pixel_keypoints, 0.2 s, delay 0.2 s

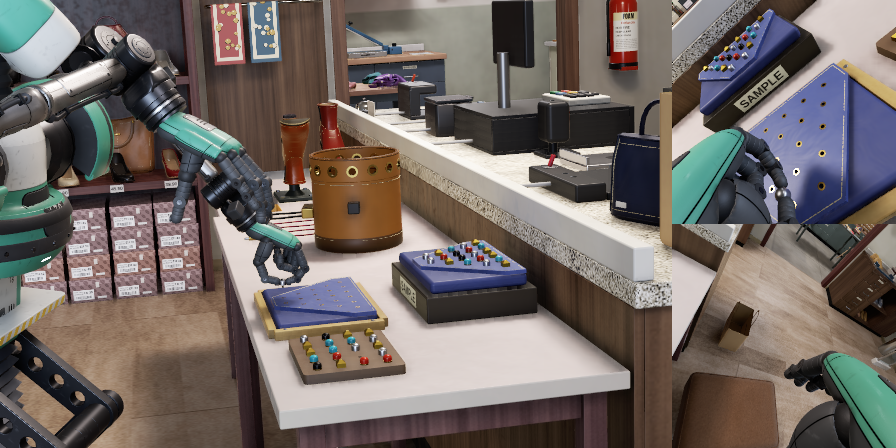R -148 -14 1434, 6 98 20, 99 -2 -16, 96, tips 15 -12 123, 21 106 124, 4 106 125, -13 107 122, -28 104 102. L -100 120 2142, 5 98 18, -99 7 -13, 3, tips 18 -33 107, 19 -58 108, 6 -45 62, -10 -42 56, -22 -42 51. Camera 590, -6 -98 -20

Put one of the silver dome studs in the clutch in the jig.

R377344500 L443507504442598505451597505t500494497i501507497m500500500r500500500l501500500
